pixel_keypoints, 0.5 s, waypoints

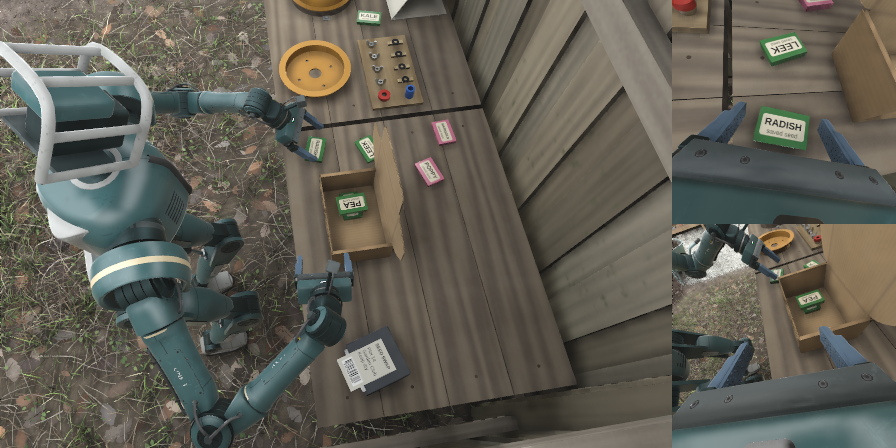R -29 83 1054, -5 -53 85, 100 -6 2, 95. L -59 -236 1333, 69 38 62, -15 91 -39, 101. Base. Camera 1171, 0 -40 -92

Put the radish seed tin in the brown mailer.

R488605500 L450353517477410516484358516 B500500500
